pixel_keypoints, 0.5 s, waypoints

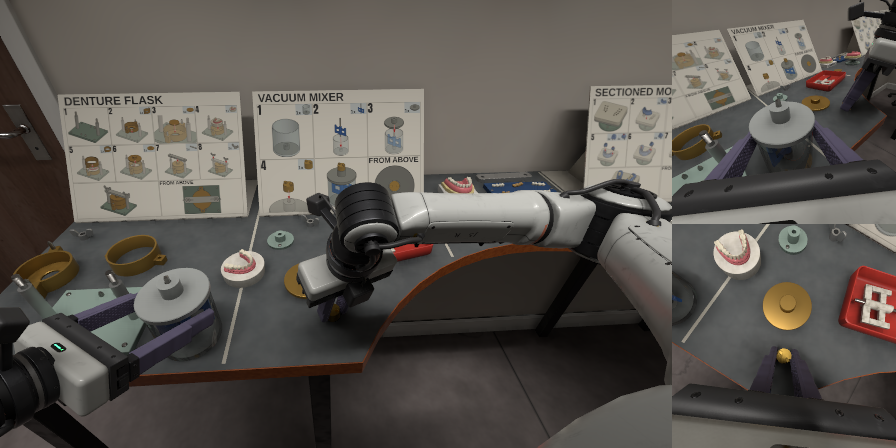R -6 147 542, -15 59 79, 89 -27 37, 25. L -239 126 478, 42 -20 89, 89 28 -36, 95. Base. Head -30 37. Camera 463, 0 -80 -60

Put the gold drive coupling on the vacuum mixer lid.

R477533405463599425473590413 L257686501369641505320602497 B500500500
